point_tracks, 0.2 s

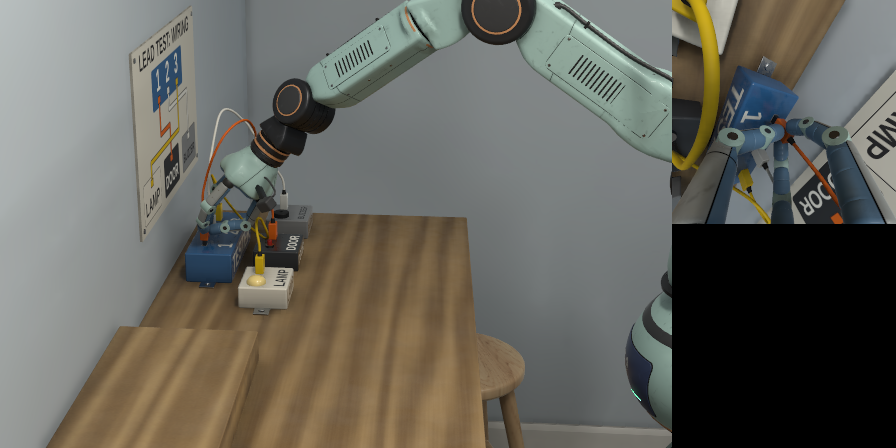R -203 1 1797, -62 72 31, -78 -61 -14, 9, tips 0 -8 143, 13 4 145, -15 4 145. Base. Camera 1557, 0 -94 -34
0: (252.6, 168.7, 1.759)
1: (215.4, 229.4, 1.799)
2: (201.0, 218.5, 1.795)
3: (0.000, -0.008, 0.143)
4: (0.013, 0.004, 0.145)
5: (-0.015, 0.004, 0.145)
base: (0.000, 0.000, 0.000)

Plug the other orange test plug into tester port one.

0: (252.9, 170.9, 1.761)
1: (213.6, 229.9, 1.800)
2: (203.6, 222.3, 1.797)
3: (0.000, -0.007, 0.142)
4: (0.000, 0.002, 0.139)
5: (-0.002, 0.002, 0.139)
